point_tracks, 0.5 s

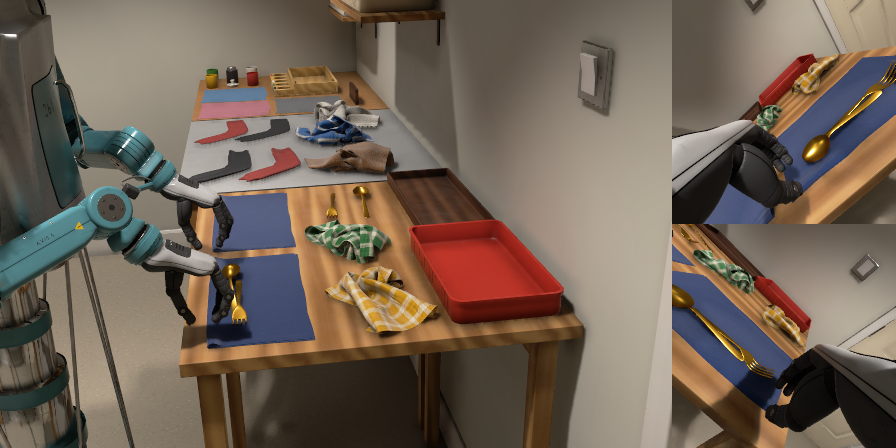R -208 141 1175, 13 92 37, 98 -17 7, 25, tips 15 27 125, 21 67 125, 4 67 125. L -243 33 1429, 14 92 37, -98 18 -7, 25, tips 15 -27 125, 21 -67 126, 4 -67 125. Base. Camera 603, -3 -93 -37
0: (185.9, 243.1, 1.131)
1: (187.7, 315.4, 1.173)
2: (216.1, 310.2, 1.177)
3: (0.015, 0.027, 0.125)
4: (0.021, 0.067, 0.125)
5: (0.004, 0.067, 0.125)
10: (194.3, 180.9, 1.384)
11: (195.6, 242.2, 1.428)
12: (219.1, 238.1, 1.431)
13: (0.015, -0.027, 0.125)
14: (0.021, -0.067, 0.126)
15: (0.004, -0.067, 0.125)
base: (0.000, 0.000, 0.000)

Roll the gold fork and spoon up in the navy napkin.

0: (186.7, 253.3, 1.139)
1: (188.5, 324.7, 1.182)
2: (216.7, 319.5, 1.185)
10: (194.2, 192.9, 1.402)
11: (195.5, 253.0, 1.446)
12: (218.8, 248.8, 1.449)
15: (0.004, -0.066, 0.125)
